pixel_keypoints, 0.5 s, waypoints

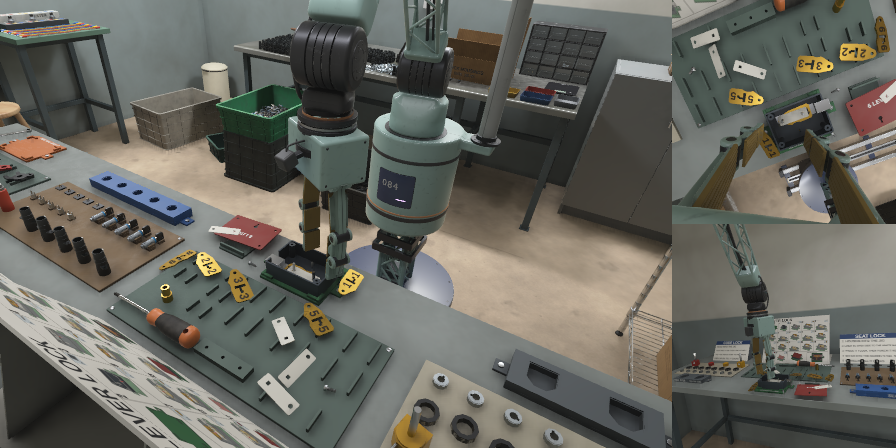R -24 51 751, -5 83 56, -49 -50 71, 80. Base. Camera 1386, 5 -83 -56

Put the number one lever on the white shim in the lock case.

R514457497505569481512522500 B500500500
